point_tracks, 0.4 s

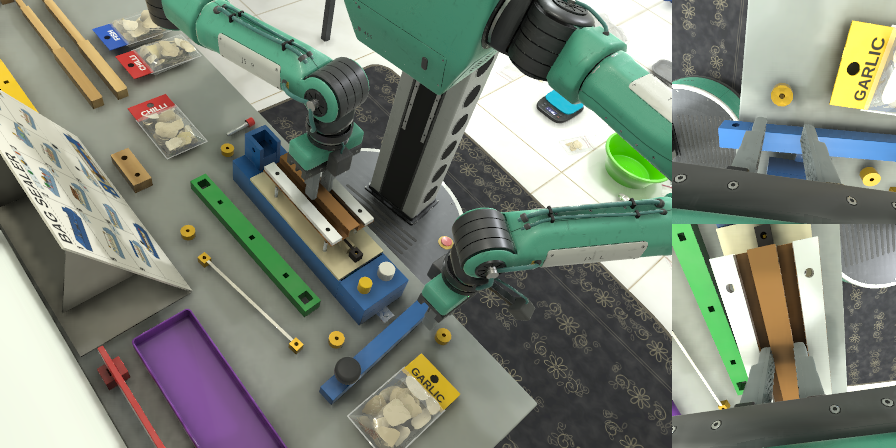R -28 -62 939, -13 58 80, 77 -44 45, 21. L 167 145 907, -13 58 81, -77 46 -45, 36. Base. Camera 854, 13 -58 -80
0: (326.7, 134.7, 0.843)
1: (308.3, 191.1, 0.930)
2: (327.7, 180.9, 0.948)
10: (461.6, 275.7, 0.810)
11: (426.7, 322.5, 0.894)
12: (450.5, 304.2, 0.919)
base: (0.000, 0.000, 0.000)

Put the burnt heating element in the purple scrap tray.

0: (312.1, 102.3, 0.808)
1: (299.7, 161.5, 0.899)
2: (309.8, 156.5, 0.908)
10: (409.9, 221.3, 0.803)
11: (379.6, 273.6, 0.887)
12: (404.9, 256.4, 0.912)
